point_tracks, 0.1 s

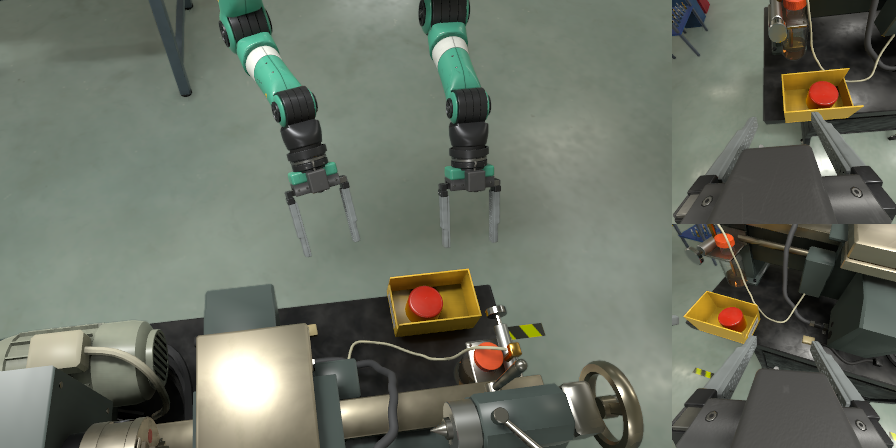R -9 33 945, 25 95 21, -94 29 -18, 80. L 253 27 998, 8 96 27, -99 10 -7, 80. Base. Camera 1816, 1 -50 -86
0: (312.6, 176.5, 0.920)
1: (356.2, 233.0, 0.954)
2: (303.5, 249.6, 0.935)
10: (468.1, 174.4, 0.966)
11: (443.2, 239.9, 0.994)
12: (494.6, 234.3, 1.002)
base: (0.000, 0.000, 0.000)

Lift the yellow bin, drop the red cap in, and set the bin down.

done
